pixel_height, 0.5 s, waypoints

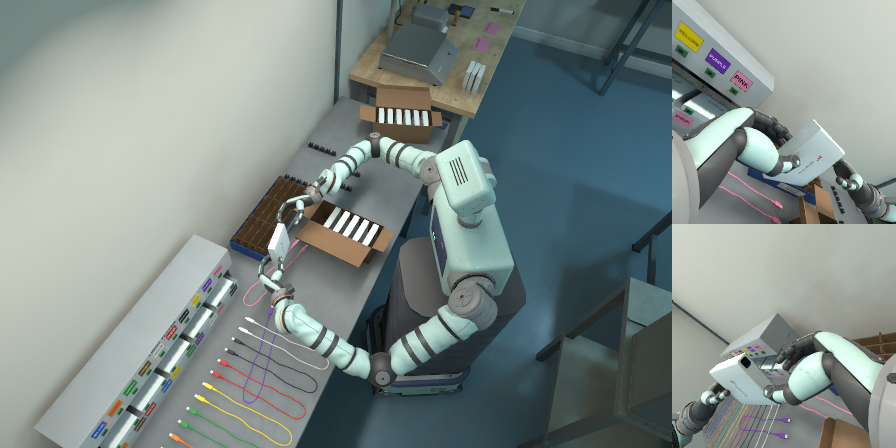R -116 1111 795, -18 8 -98, -97 17 19, 32, tips 13 17 105, 20 62 106, 5 62 105. L -146 1108 655, 20 1 98, 96 -18 -19, 18, tips 11 -25 104, 20 -56 105, 6 -56 105. Base. Camera 1348, 3 81 58, 100 -3 0

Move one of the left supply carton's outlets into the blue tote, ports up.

R285226240489503500501t500500500m500500500 L274258241500500500485t501486496i499506498m499508497
